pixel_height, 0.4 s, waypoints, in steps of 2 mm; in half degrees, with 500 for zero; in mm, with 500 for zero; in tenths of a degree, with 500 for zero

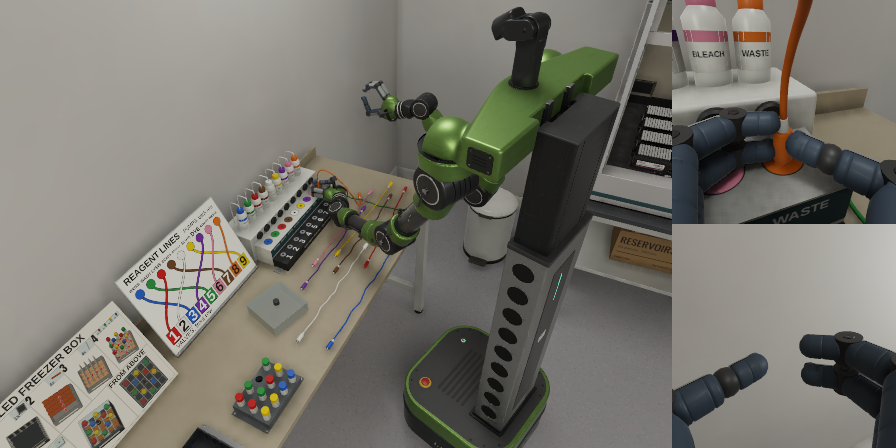R 33 864 1661, -80 -30 52, 31 -95 -7, 22, tips 0 -20 129, 12 19 131, -12 19 131. L -167 1225 1630, -65 2 76, 76 7 65, 4, tips 0 10 125, 12 -11 131, -12 -12 132. Base. Camera 2121, -5 67 74, 100 7 0

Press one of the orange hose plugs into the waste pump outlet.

R362092629500500500501t500500501i500500500m500500500 L316181449500500500521t500513505i500491500m500492499 B500500500
